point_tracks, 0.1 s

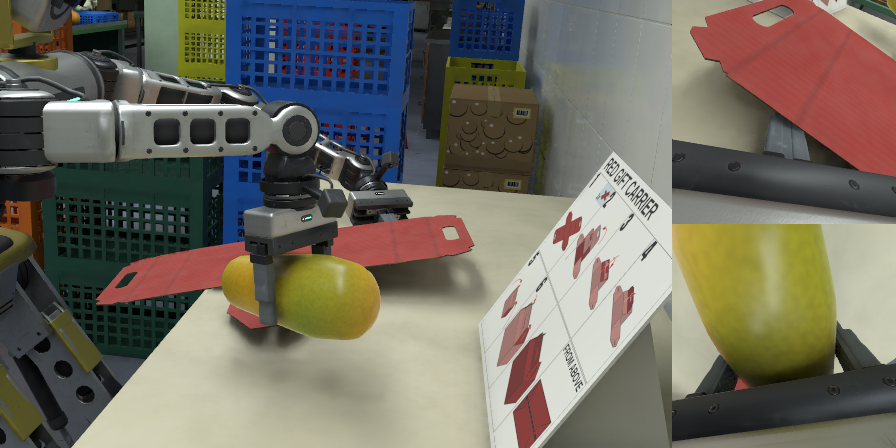R -47 95 1008, 4 98 20, -65 18 -74, 83. L 111 27 1495, 33 59 -74, -93 6 -37, 0. Base. Camera 1266, 5 -96 -28
0: (289.8, 203.8, 0.983)
1: (323.6, 292.6, 1.046)
2: (264.2, 314.4, 0.969)
10: (373.4, 199.1, 1.583)
11: (392.7, 238.5, 1.491)
12: (402.9, 237.8, 1.498)
base: (0.000, 0.000, 0.000)

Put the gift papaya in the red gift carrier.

0: (290.4, 188.6, 1.037)
1: (323.7, 276.0, 1.092)
2: (263.0, 291.7, 1.027)
10: (373.3, 199.0, 1.583)
11: (392.5, 238.4, 1.491)
12: (402.8, 237.7, 1.498)
